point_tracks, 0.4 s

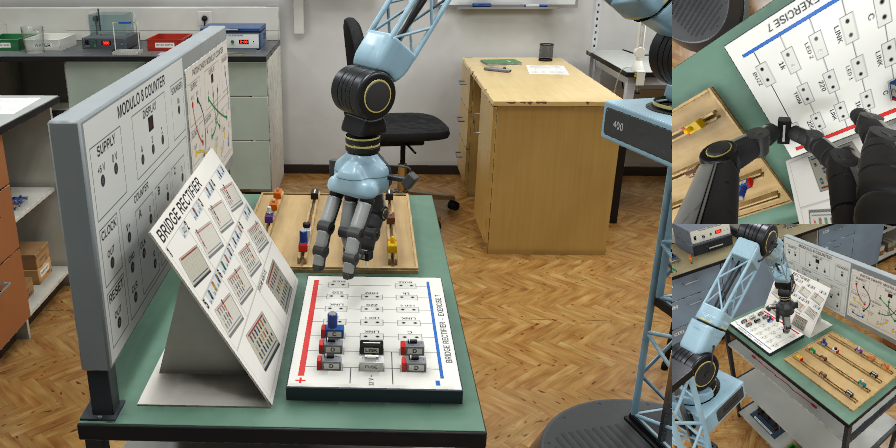R 47 39 1393, 1 93 37, -54 31 -78, 10, tips 0 -18 174, 30 95 176, 0 16 176, -30 95 176. Camera 630, -1 -94 -35
0: (361.7, 180.9, 1.349)
1: (365.7, 241.7, 1.405)
2: (357.0, 247.4, 1.381)
3: (0.000, -0.018, 0.174)
4: (0.030, 0.095, 0.176)
5: (0.000, 0.016, 0.176)
6: (-0.030, 0.095, 0.176)

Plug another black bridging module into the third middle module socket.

0: (366.1, 198.4, 1.263)
1: (366.9, 263.3, 1.316)
2: (364.2, 268.1, 1.298)
3: (0.000, 0.016, 0.155)
5: (0.000, -0.033, 0.143)
6: (-0.030, 0.096, 0.176)
